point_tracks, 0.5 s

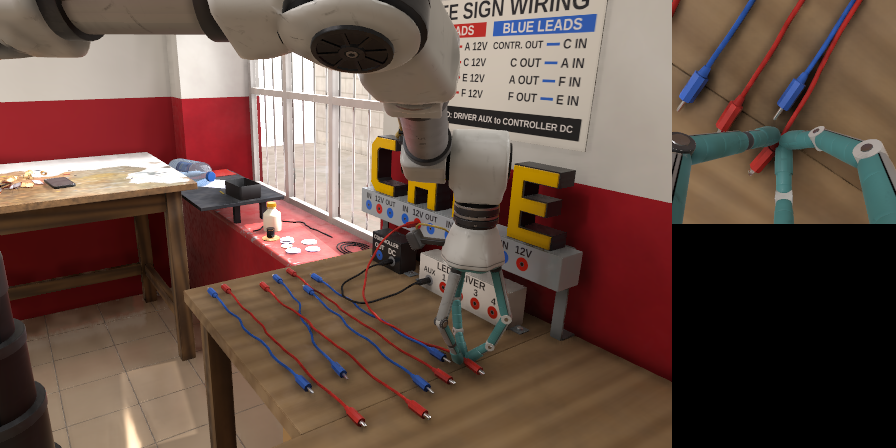R 189 192 766, 0 95 30, 79 -19 59, 0, tips 0 -10 199, 1 1 199, -6 3 198. Base. Camera 433, 0 -95 -30
0: (469.4, 278.6, 0.729)
1: (458.5, 355.6, 0.760)
2: (467.2, 351.1, 0.771)
3: (0.000, -0.010, 0.199)
4: (0.001, 0.001, 0.199)
5: (-0.006, 0.003, 0.198)
base: (0.000, 0.000, 0.000)

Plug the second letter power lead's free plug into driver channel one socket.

0: (437.4, 235.2, 0.783)
1: (433.9, 310.1, 0.810)
2: (435.7, 302.6, 0.833)
3: (0.000, 0.002, 0.195)
4: (-0.016, -0.009, 0.191)
5: (0.007, -0.004, 0.193)
